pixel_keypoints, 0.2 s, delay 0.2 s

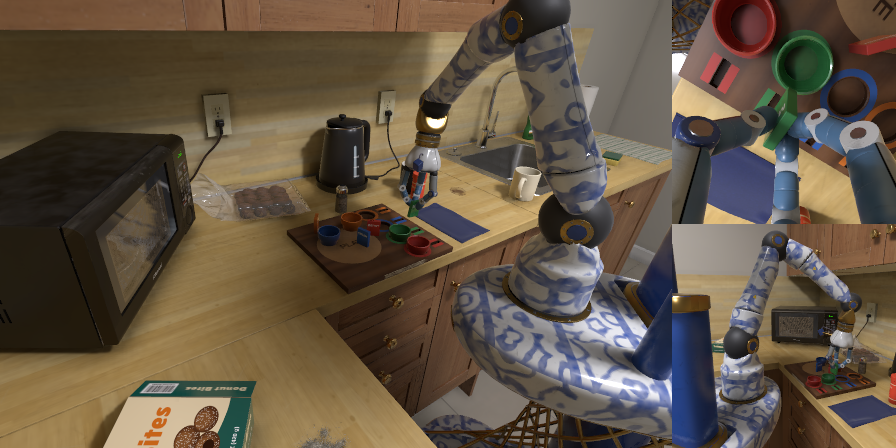R 205 -55 1004, -12 93 36, -63 -35 69, 4, tips 0 -14 146, 6 6 143, -6 6 143. Base. Camera 543, 4 -87 -49

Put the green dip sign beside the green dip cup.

R590418532583485533579482528t500516492i486489490m514489489 B500500500
